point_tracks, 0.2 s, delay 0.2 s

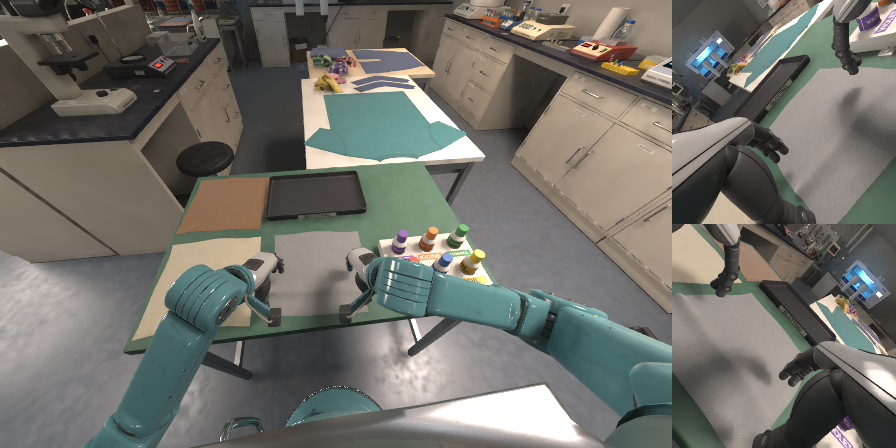R 52 135 522, 0 64 77, -26 -74 62, 72, tips 14 2 124, 22 89 127, 4 91 126. L -146 142 513, 0 64 77, -12 77 -63, 73, tips 14 -2 124, 22 -91 126, 4 -90 126. Base. Head -8 50. Camera 1334, 0 -64 -77
0: (362.2, 253.2, 0.430)
1: (364.3, 299.8, 0.493)
2: (351.4, 263.9, 0.551)
3: (0.014, 0.002, 0.124)
4: (0.022, 0.089, 0.127)
5: (0.004, 0.091, 0.126)
10: (257.5, 258.2, 0.421)
11: (264.9, 305.5, 0.484)
12: (277.0, 267.0, 0.543)
13: (0.014, -0.002, 0.124)
14: (0.022, -0.091, 0.126)
15: (0.004, -0.090, 0.126)
base: (0.000, 0.000, 0.000)
head: (-0.139, 0.872)

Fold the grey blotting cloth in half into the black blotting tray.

0: (360.9, 245.6, 0.436)
1: (362.2, 293.3, 0.499)
2: (351.4, 257.3, 0.558)
3: (0.014, 0.002, 0.125)
4: (0.022, 0.092, 0.126)
5: (0.004, 0.092, 0.126)
10: (260.3, 250.8, 0.427)
11: (268.3, 299.0, 0.489)
12: (278.0, 260.8, 0.550)
13: (0.015, -0.001, 0.124)
14: (0.022, -0.093, 0.126)
15: (0.004, -0.092, 0.125)
head: (-0.141, 0.872)
